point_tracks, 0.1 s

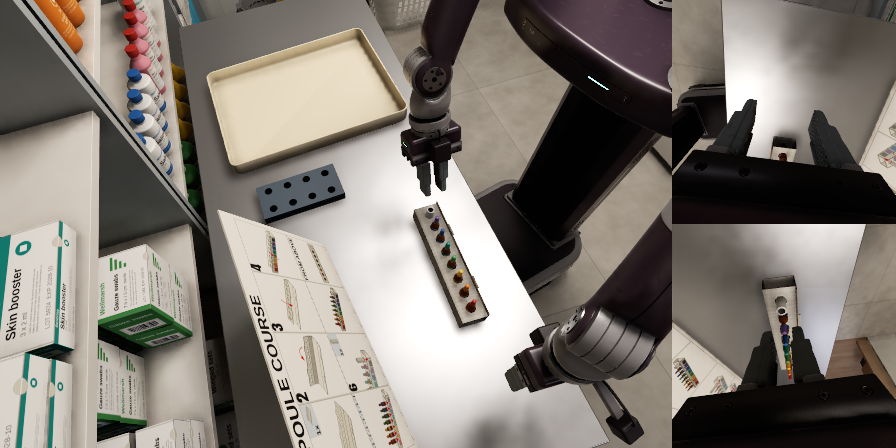R 187 -75 784, 19 74 65, 94 -33 9, 21. L 302 226 615, 9 49 87, -96 26 -5, 62. Base. Camera 794, -9 -48 -87
0: (429.1, 128.9, 0.706)
1: (422.1, 187.6, 0.782)
2: (441.7, 180.8, 0.786)
10: (567.1, 356.9, 0.511)
11: (509.4, 380.4, 0.613)
12: (560.3, 365.2, 0.617)
base: (0.000, 0.000, 0.000)

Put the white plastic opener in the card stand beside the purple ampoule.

0: (428.8, 112.7, 0.683)
1: (421.7, 174.8, 0.759)
2: (441.9, 167.8, 0.762)
10: (567.1, 357.0, 0.511)
11: (509.4, 380.6, 0.613)
12: (560.3, 365.4, 0.617)
